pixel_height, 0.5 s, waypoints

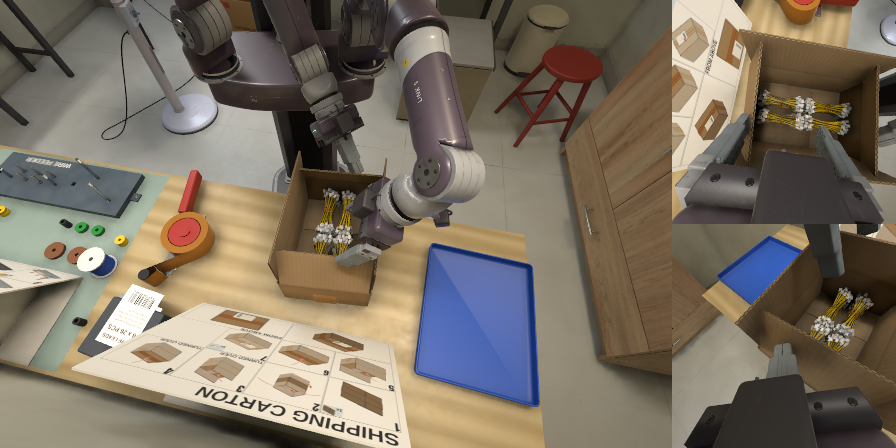R 37 523 425, 42 68 -60, -81 -2 -58, 0. L 20 486 248, -49 87 10, 19 0 98, 94. Base. Camera 680, -1 88 48, 100 1 0

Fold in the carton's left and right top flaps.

R355167157500499500505 L336239193501500502500 B500500500
